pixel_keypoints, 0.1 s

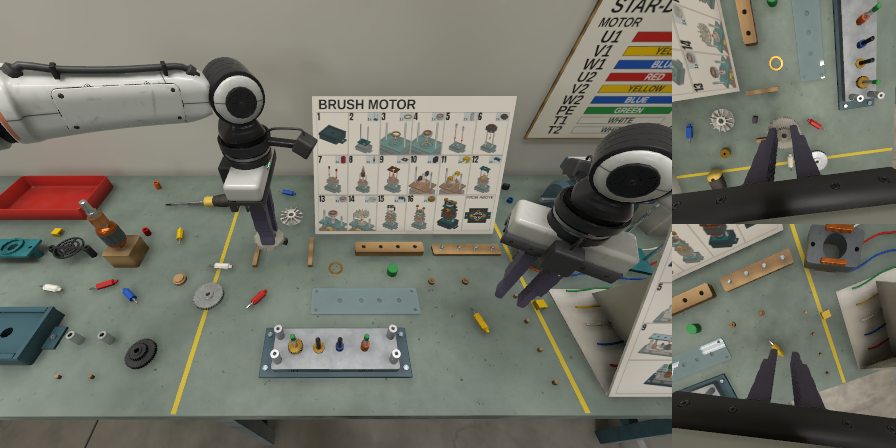R 290 114 473, 0 67 74, 87 37 -33, 22. L -125 15 536, -1 67 74, 0 74 -67, 21. Base. Head 0 48. Camera 530, 0 -67 -74

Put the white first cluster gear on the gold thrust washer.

R715536500 L440466430450548454450533429 B500500500
